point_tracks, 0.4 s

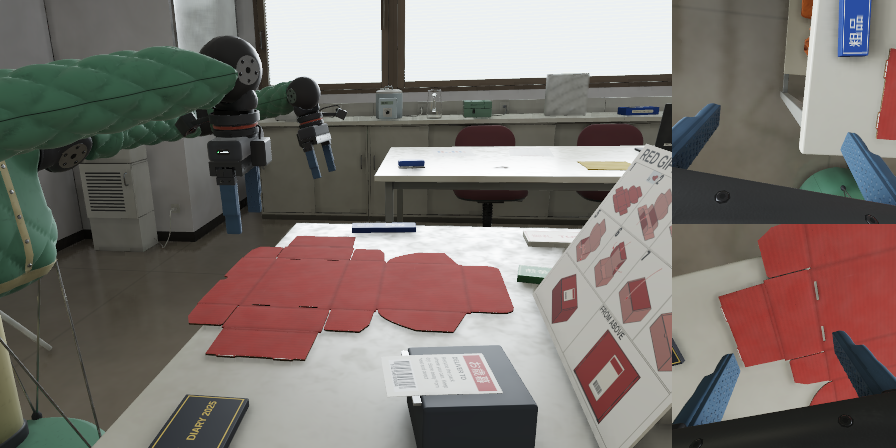R -136 -14 780, 4 94 34, 16 -34 93, 85. L -32 -145 1406, 26 95 17, -32 25 -91, 110. Base. Camera 1142, -3 -96 -28
0: (235.4, 133.3, 0.739)
1: (231.7, 225.6, 0.731)
2: (254.5, 202.5, 0.828)
10: (311.4, 125.6, 1.385)
11: (314.7, 173.3, 1.346)
12: (331.0, 165.8, 1.465)
base: (0.000, 0.000, 0.000)

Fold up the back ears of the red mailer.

0: (235.4, 133.5, 0.739)
1: (231.8, 225.8, 0.731)
2: (254.5, 202.7, 0.828)
10: (307.0, 127.3, 1.369)
11: (312.5, 174.3, 1.324)
12: (328.7, 168.1, 1.444)
